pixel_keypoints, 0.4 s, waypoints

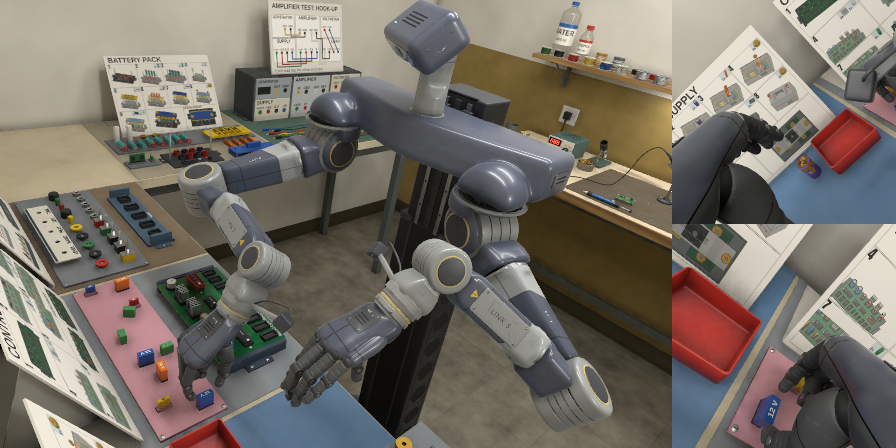R -224 280 867, -14 87 48, -75 23 -63, 22, tips 15 21 124, 15 72 126, 7 44 74, -10 40 66, -21 39 60. L -17 226 732, -31 87 38, 82 4 57, 96, tips 15 12 123, 21 -106 124, 4 -106 125, -13 -107 122, -28 -104 102. Base. Camera 741, 14 -87 -48

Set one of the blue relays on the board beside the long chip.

R371673509378745506360757511t501505500i500492500m500500500r500500500l500500500 L514631500519723500453739500 B500500500
